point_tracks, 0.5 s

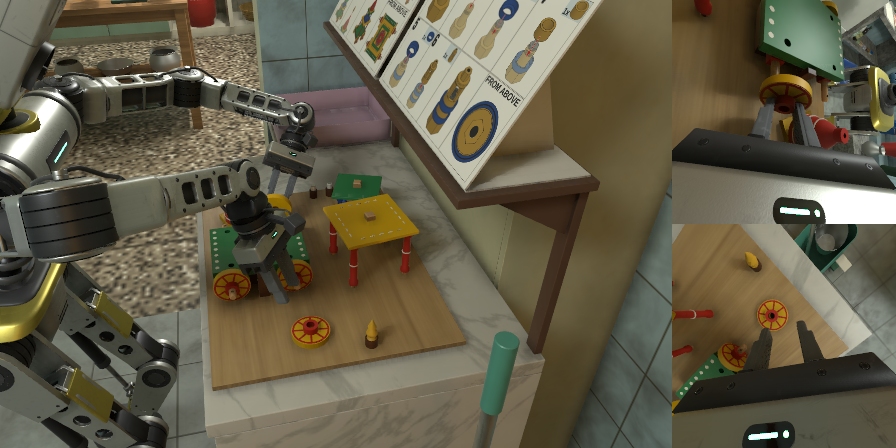R -83 108 942, 33 83 45, -31 55 -77, 36. L -135 -58 1289, -26 94 -22, -91 -31 -28, 27. Base. Camera 775, -1 -82 -58
0: (257.4, 228.5, 0.888)
1: (291.8, 276.6, 0.964)
2: (279.1, 297.7, 0.920)
10: (290.9, 150.4, 1.316)
11: (267.0, 194.4, 1.283)
12: (286.0, 201.1, 1.296)
base: (0.000, 0.000, 0.000)

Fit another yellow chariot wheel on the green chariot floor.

0: (257.4, 228.5, 0.888)
1: (291.8, 276.6, 0.964)
2: (279.1, 297.8, 0.920)
10: (282.2, 166.3, 1.359)
11: (270.2, 206.5, 1.294)
12: (283.5, 211.0, 1.309)
